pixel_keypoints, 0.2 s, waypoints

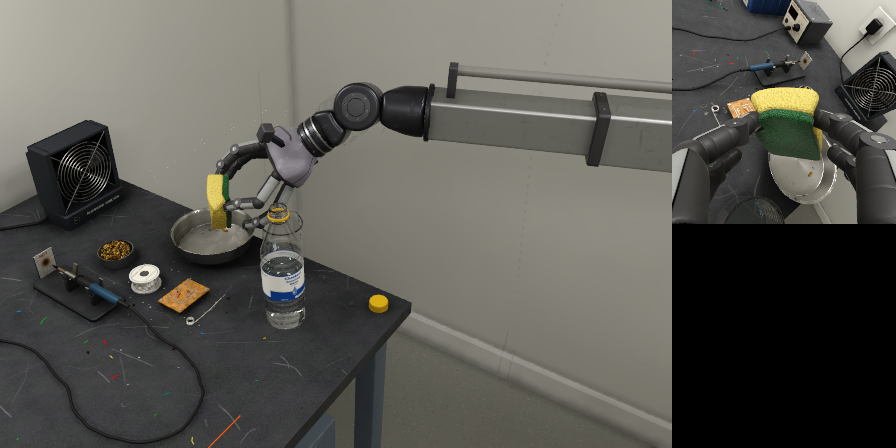R -162 -47 1073, -81 52 29, -37 -82 43, 39, tips 18 -26 147, 18 30 148, -18 49 146, -18 -49 147. Camera 745, 0 -82 -57

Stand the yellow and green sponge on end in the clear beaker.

R493383508431449507433426516t500505499i500492499m500500500r500500500
